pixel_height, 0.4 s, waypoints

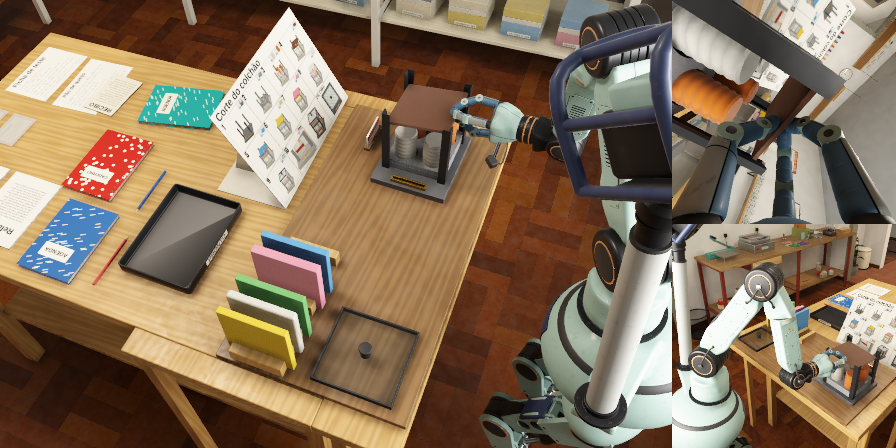R 218 1054 1086, -85 12 51, -11 -99 6, 5, tips 0 -14 147, 7 5 146, -7 5 146. Base. Camera 1257, -4 80 60, 100 6 0

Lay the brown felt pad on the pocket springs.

R454128152505500510495t500507497i495495496m506496496 B500500500
